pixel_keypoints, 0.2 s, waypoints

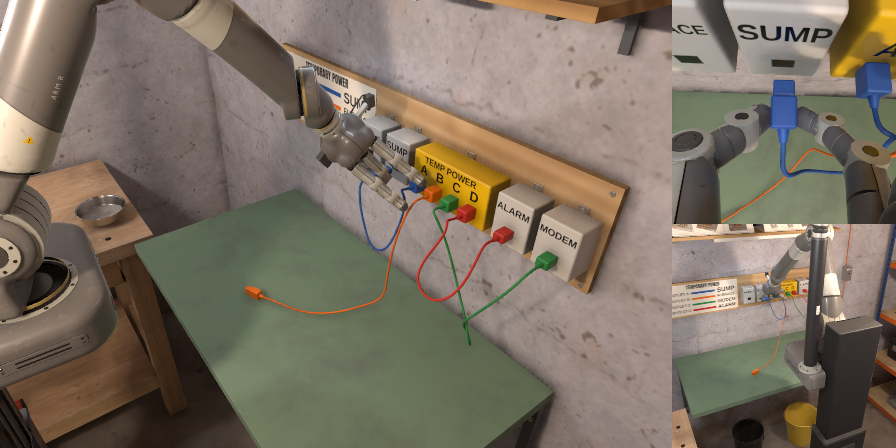R 85 -112 1083, 54 43 73, 57 46 -69, 17, tips 0 -22 175, 30 124 157, 0 18 178, -30 126 156. Camera 887, -1 -83 -57

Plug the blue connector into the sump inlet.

R510375504536417499543423508t500531485i500504496m500454472r500500500
